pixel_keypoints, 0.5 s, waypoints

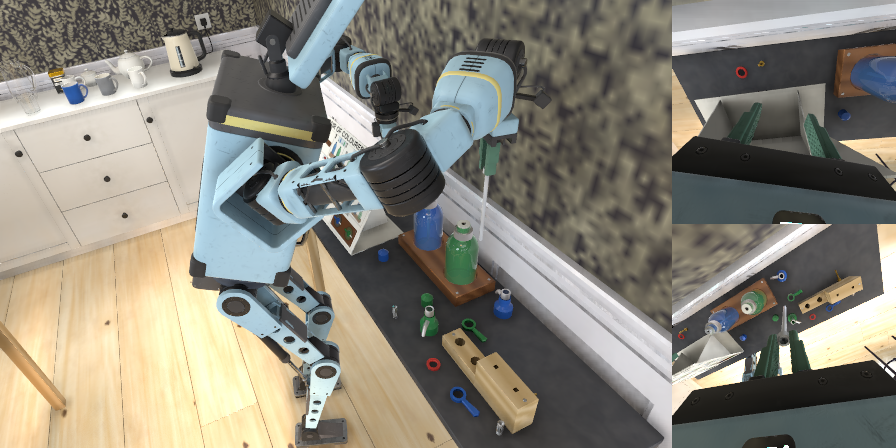R 301 -116 918, 11 79 60, 15 59 -80, 16. L 163 -211 1434, 11 79 61, 8 60 -79, 61. Base. Camera 941, -11 -79 -61

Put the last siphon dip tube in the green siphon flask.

R637295595632372581635378596 L550344500 B500500500
